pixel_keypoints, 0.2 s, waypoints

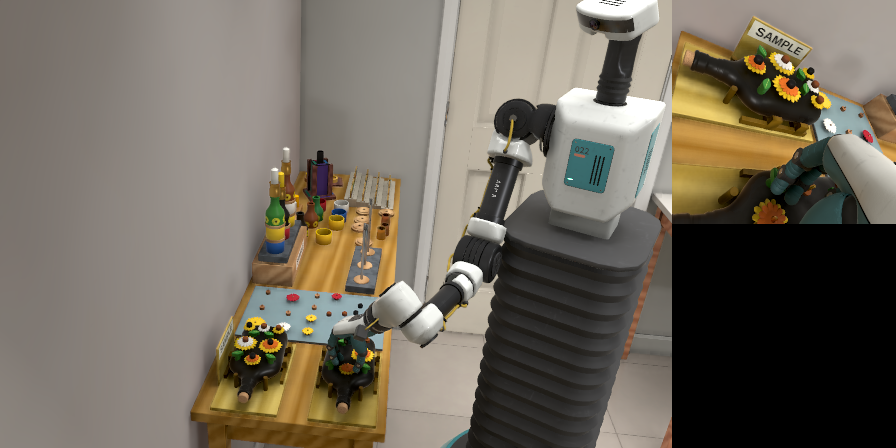R 25 306 1388, -4 89 45, -80 -30 53, 34, tips 15 22 124, 24 71 126, 6 71 125, -10 40 61, -21 39 56. Base. Camera 977, 4 -89 -45

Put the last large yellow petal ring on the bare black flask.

R512629498524707494494685503t500486500i500514500m500515500r500500501l500500502 B500500500
